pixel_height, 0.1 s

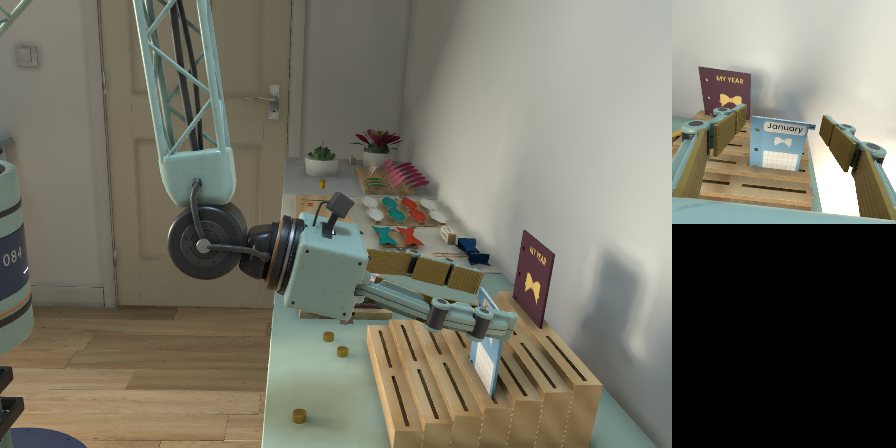R 196 292 653, 98 21 6, 7 0 -100, 117. Base. Camera 466, 2 30 95, 100 -6 0

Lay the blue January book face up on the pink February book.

R480299173500500500473 B500500500
